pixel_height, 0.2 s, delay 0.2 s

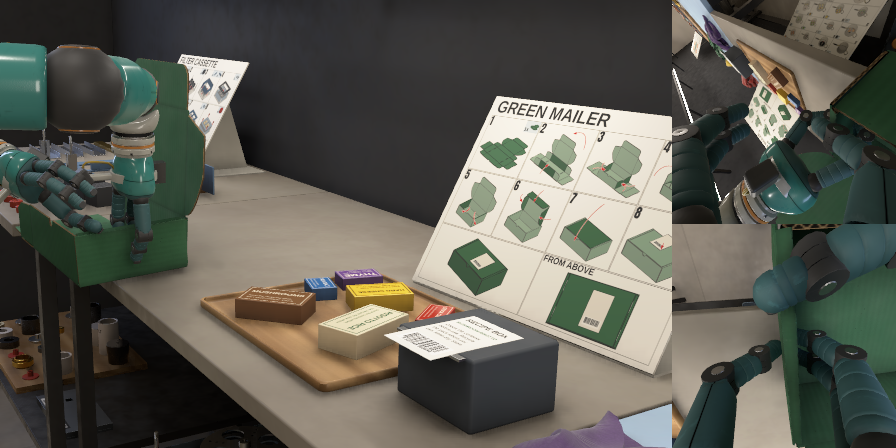R -290 345 1283, -5 100 8, -51 -9 86, 5, tips 0 -9 144, 12 12 147, -12 13 147. L -339 274 1224, 87 38 -33, -2 69 73, 62, tips 0 37 143, 12 -43 145, -12 -43 146. Base. Camera 385, 0 23 97, 100 -1 0

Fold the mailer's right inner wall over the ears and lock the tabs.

R134252037496500498496t500519489i500483493m500482492 L093227087499498503543t500544494i500500500m500500500 B500500500
